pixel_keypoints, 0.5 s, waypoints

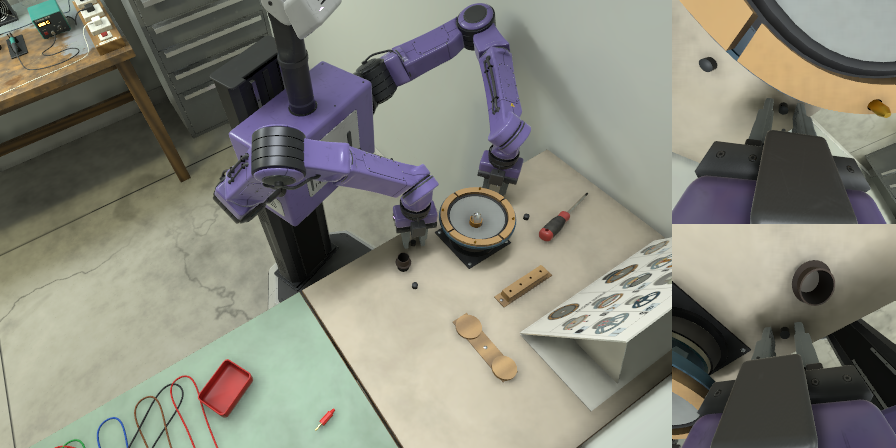R 193 40 1171, 11 59 80, -99 15 2, 30. L 413 -83 1234, 10 59 80, -91 -27 31, 30. Base. Camera 1000, -10 -59 -80

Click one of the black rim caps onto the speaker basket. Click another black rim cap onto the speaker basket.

R576480505579523505571525504 L664406504651452500659455507 B500500500
